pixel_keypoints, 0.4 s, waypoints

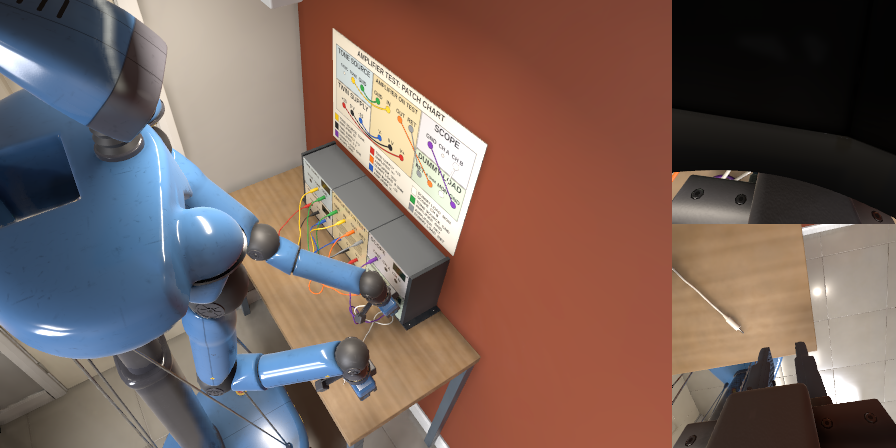R 63 424 1185, 12 61 78, 52 63 -58, 26. L 174 267 1451, 35 45 82, 52 63 -57, 11. Base. Camera 1318, 0 -67 -74

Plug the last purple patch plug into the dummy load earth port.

R519719500 L544607500558634497550617503 B500500500
